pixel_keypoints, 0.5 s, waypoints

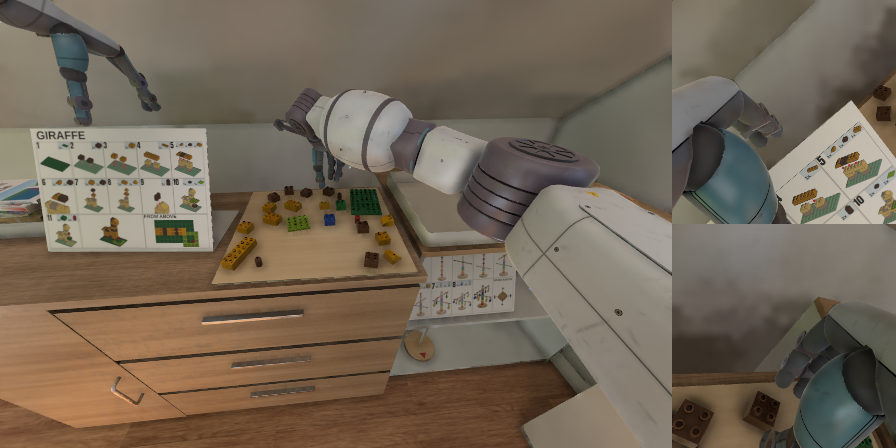R -28 -152 756, 0 80 60, 50 -52 69, 46, tips 22 25 153, 30 91 155, 5 92 155. L -437 -235 454, 0 80 59, -20 58 -79, 119, tips 21 14 152, 30 -130 154, 6 -130 154. Base. Camera 1249, 0 -81 -59

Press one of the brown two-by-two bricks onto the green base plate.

R491378506487436510496427501t500500500i500500500m500499500 L246211505249337504315319503 B499500500
